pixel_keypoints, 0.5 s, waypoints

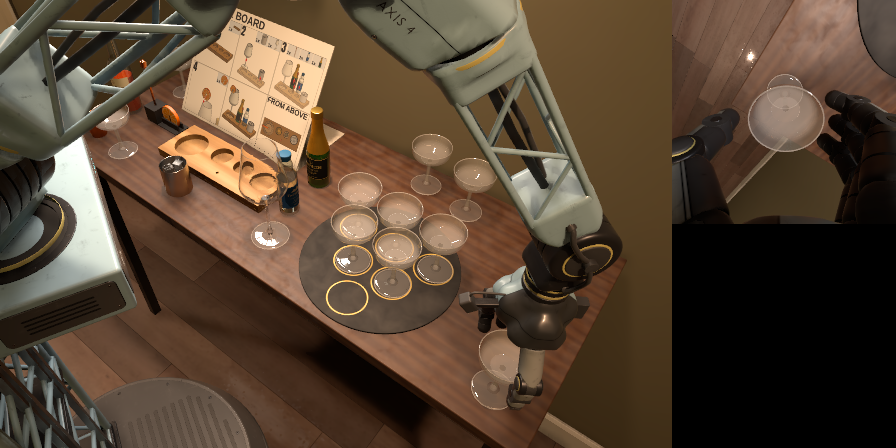R 265 200 795, -1 68 73, 8 -73 68, 110, tips 0 -67 176, 30 56 178, 0 66 178, -30 57 178. Base. Camera 832, 0 -69 -72

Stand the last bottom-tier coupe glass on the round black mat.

R693630504676750509666647498t500508501i500494500m500494501r500494500 B500500500
